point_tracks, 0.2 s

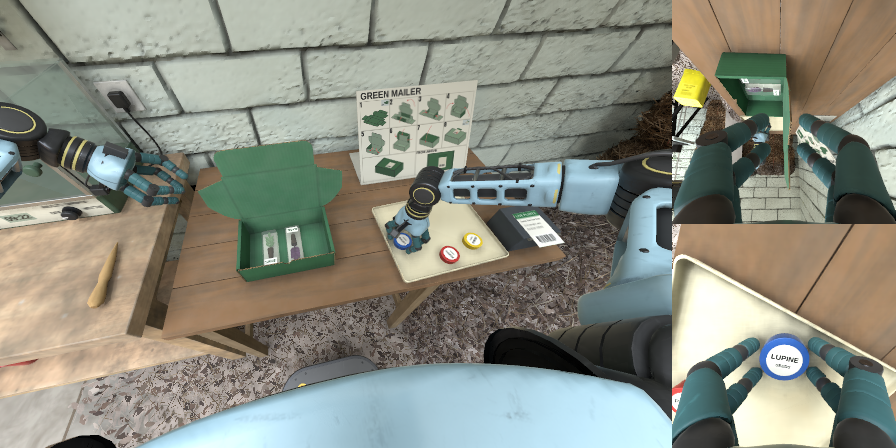R 202 46 670, 0 58 81, -69 -59 42, 49, tips 19 -33 131, 19 33 131, -19 33 131, -19 -33 131. L -359 -83 503, 69 28 67, -23 -79 57, 30, tips 18 23 131, 19 -23 131, -19 -23 131, -19 23 131. Base. Head -12 54. Camera 591, 0 -59 -81
0: (414.1, 213.7, 0.573)
1: (412.2, 245.9, 0.655)
2: (393.3, 231.5, 0.685)
3: (0.019, -0.033, 0.131)
4: (0.019, 0.033, 0.131)
5: (-0.019, 0.033, 0.131)
6: (-0.019, -0.033, 0.131)
10: (101.3, 161.4, 0.423)
11: (177.2, 178.6, 0.518)
12: (173.4, 194.0, 0.489)
13: (0.018, 0.023, 0.131)
14: (0.019, -0.023, 0.131)
15: (-0.019, -0.023, 0.131)
16: (-0.019, 0.023, 0.131)
base: (0.000, 0.000, 0.000)
head: (-0.210, 0.943)

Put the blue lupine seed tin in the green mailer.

0: (414.2, 213.7, 0.573)
1: (411.2, 245.0, 0.657)
2: (394.4, 232.2, 0.683)
3: (0.019, -0.028, 0.131)
4: (0.019, 0.028, 0.131)
5: (-0.019, 0.028, 0.131)
6: (-0.019, -0.028, 0.131)
10: (101.3, 161.3, 0.423)
11: (177.3, 178.5, 0.517)
12: (173.4, 194.0, 0.489)
